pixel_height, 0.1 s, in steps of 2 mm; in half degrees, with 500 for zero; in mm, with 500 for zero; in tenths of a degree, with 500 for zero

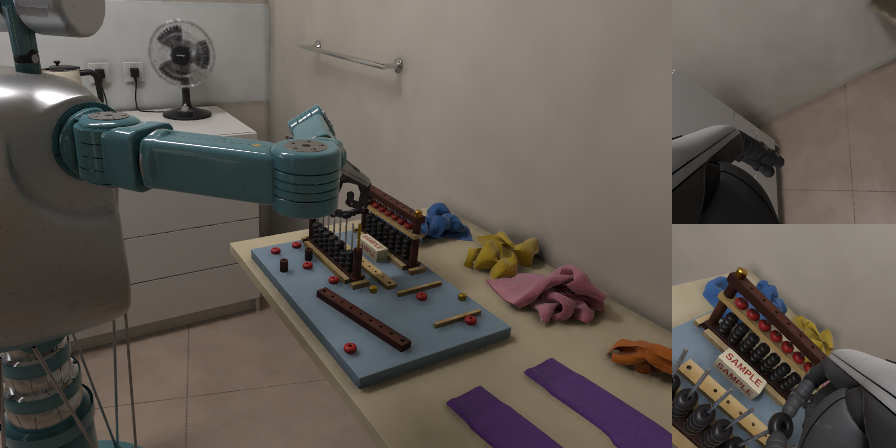R 41 432 1013, -5 100 -2, 88 5 48, 8, tips 18 30 106, 18 63 108, 6 44 63. L -641 561 1307, -8 99 -11, -60 -14 -79, 96, tips 15 12 123, 21 -106 124, 4 -106 125. Base. Camera 1385, 2 40 92, 100 -4 0

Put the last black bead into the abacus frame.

R347220474500500500492t500504497i501494498m500500500 L085209412
